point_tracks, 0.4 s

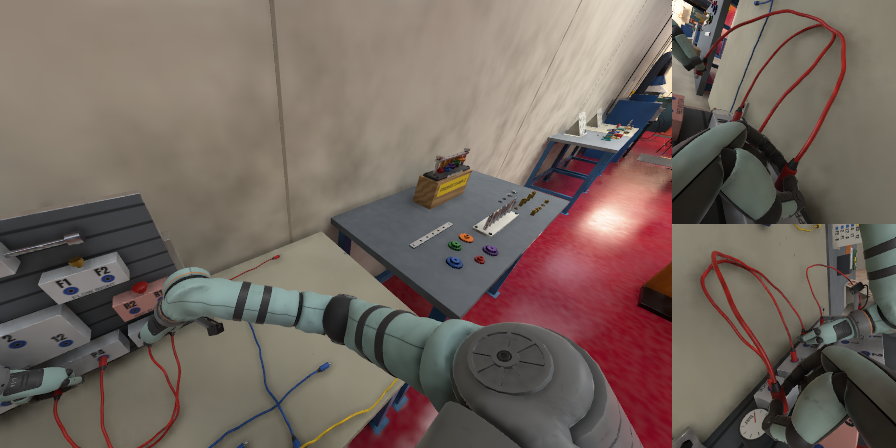R -378 239 515, -28 34 90, -79 45 -42, 3, tips 16 28 91, 15 48 92, 5 38 53. L -575 349 468, -36 67 66, -81 14 -58, 2, tips 15 -28 91, 15 -48 92, 5 -38 52. Base. Head -38 31. Camera 637, 5 -82 -57
0: (145.6, 331.4, 0.408)
1: (175.9, 323.6, 0.520)
2: (165.2, 329.9, 0.510)
3: (0.016, 0.028, 0.091)
4: (0.015, 0.048, 0.092)
5: (0.005, 0.038, 0.053)
10: (28.9, 377.6, 0.389)
11: (51.9, 392.9, 0.462)
12: (67.9, 386.9, 0.474)
13: (0.015, -0.028, 0.091)
14: (0.015, -0.048, 0.092)
15: (0.005, -0.038, 0.052)
base: (0.000, 0.000, 0.000)
head: (-0.656, 0.541)

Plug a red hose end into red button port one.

0: (145.6, 331.6, 0.407)
1: (175.4, 324.1, 0.518)
2: (165.8, 329.7, 0.510)
3: (0.018, 0.047, 0.078)
4: (0.020, 0.031, 0.080)
10: (28.9, 369.7, 0.397)
11: (52.0, 386.7, 0.469)
12: (66.3, 381.5, 0.480)
13: (0.016, -0.039, 0.085)
14: (0.018, -0.037, 0.085)
